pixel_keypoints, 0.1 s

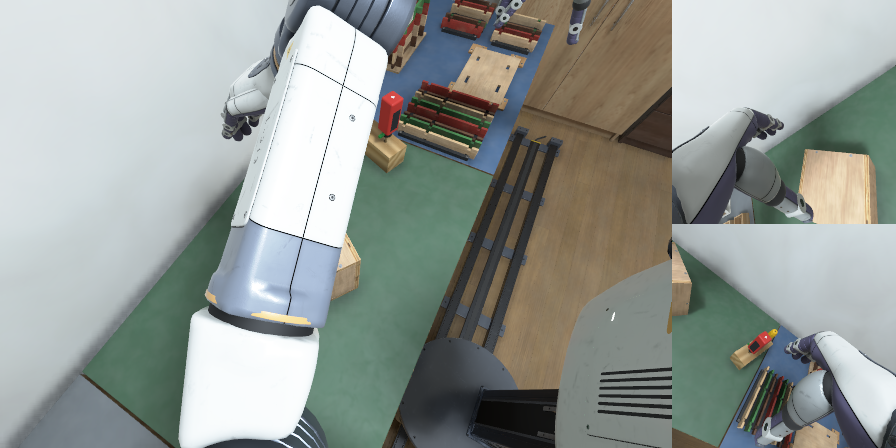R 335 -329 528, 4 47 88, -87 -41 25, 96, tips 15 -12 123, 21 106 124, 4 106 125, -13 107 122, -28 104 102. L -68 -118 424, 4 47 88, 87 41 -25, 96, tips 15 12 123, 21 -106 124, 4 -106 125, -13 -107 122, -28 -104 102. Base. Camera 773, -3 -47 -88

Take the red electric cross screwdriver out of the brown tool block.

R744106508734219506663193506 L431238508488388505416344505
